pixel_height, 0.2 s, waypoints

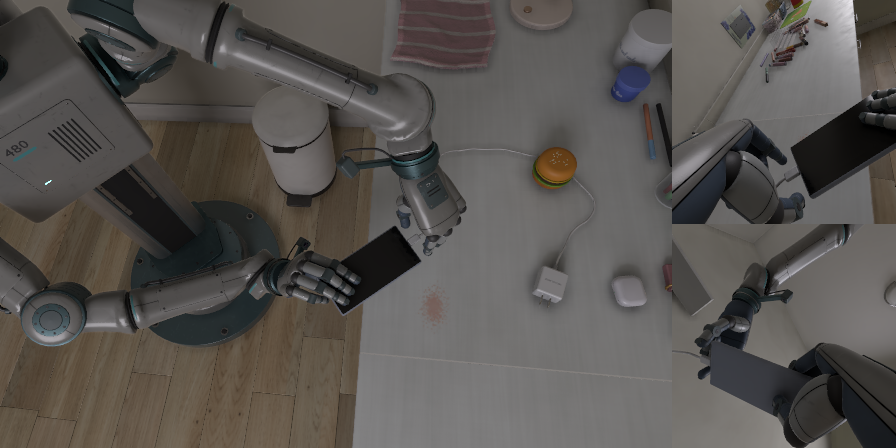R -31 669 195, 89 -8 -45, -4 -99 9, 2, tips 19 45 115, 24 63 122, 5 60 120, -12 57 120, -16 31 83. L 72 650 272, -10 99 5, -57 -10 82, 19, tips 15 -23 122, 15 -78 123, 6 -35 84, -9 -30 75, -18 -31 66. Camera 766, -7 91 41, 100 8 0

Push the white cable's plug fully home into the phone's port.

R350286098500500500498t505525482i497484494m501489494r500495498l500500500 L415234116500500500538t500526500i501478497m500499502r500499503l500499502
